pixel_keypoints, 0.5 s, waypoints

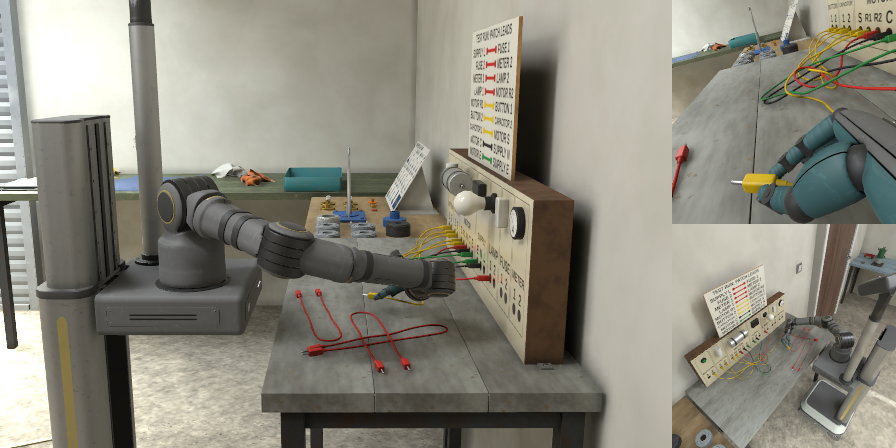R 98 156 1488, -75 45 48, 45 -19 87, 0, tips 13 28 104, 14 48 105, 5 34 54. Base. Camera 499, 0 -98 -21

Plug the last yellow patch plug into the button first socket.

R582532522553559552561558546t501513495i502488495m500500501
